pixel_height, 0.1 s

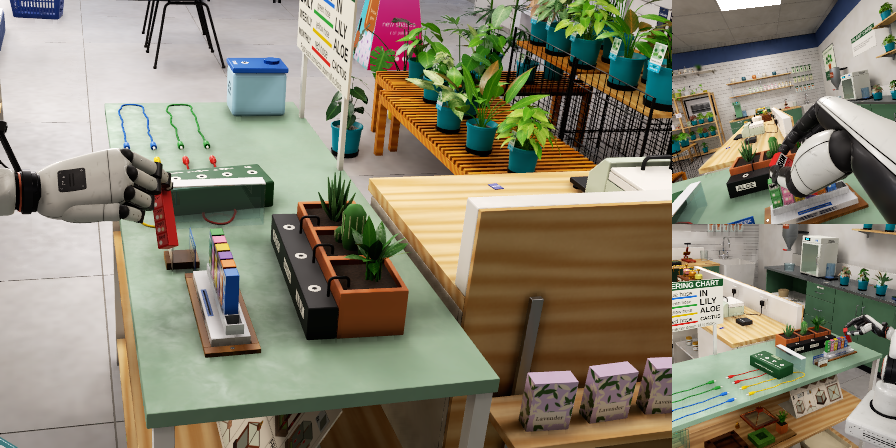R -253 565 1335, 52 47 71, 83 -48 -29, 8, tips 22 46 176, 22 88 178, 9 64 89, -14 60 80, -31 59 72. Base. Camera 773, 3 41 91, 100 -7 0

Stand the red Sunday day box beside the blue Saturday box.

R154191212514513501492t503524492i504475490m500499500r500500500l501500500 B500500500
